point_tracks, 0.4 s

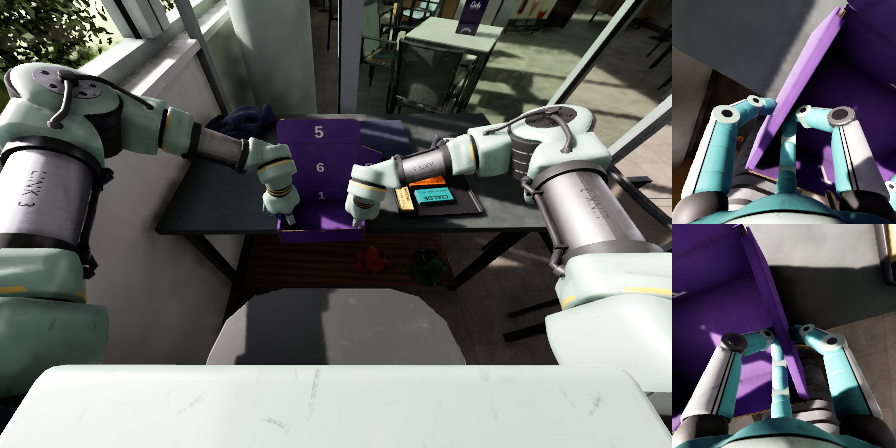R 74 -26 692, 2 25 97, 68 71 -20, 6, tips 0 -11 146, 11 7 147, -9 -2 141. L -155 -24 685, -11 43 90, 49 -76 43, 9, tips 0 12 142, 17 -8 144, -6 4 138. Base. Camera 1401, 0 -58 -82
0: (362.6, 201.0, 0.576)
1: (355.9, 211.6, 0.695)
2: (361.7, 217.4, 0.690)
3: (0.000, -0.011, 0.146)
4: (0.011, 0.007, 0.147)
5: (-0.009, -0.002, 0.141)
10: (279.9, 193.7, 0.578)
11: (287.0, 211.8, 0.691)
12: (281.4, 218.9, 0.679)
13: (0.000, 0.012, 0.142)
14: (0.017, -0.008, 0.144)
15: (-0.006, 0.004, 0.138)
base: (0.000, 0.000, 0.000)

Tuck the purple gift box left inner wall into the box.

0: (363.2, 201.0, 0.577)
1: (357.3, 212.2, 0.695)
2: (361.8, 216.7, 0.691)
3: (-0.001, -0.003, 0.142)
4: (-0.009, -0.002, 0.134)
5: (-0.004, -0.002, 0.139)
10: (279.3, 193.6, 0.578)
11: (286.3, 211.6, 0.692)
12: (280.6, 218.9, 0.679)
13: (0.000, -0.006, 0.132)
14: (-0.011, 0.008, 0.125)
15: (0.017, 0.011, 0.122)
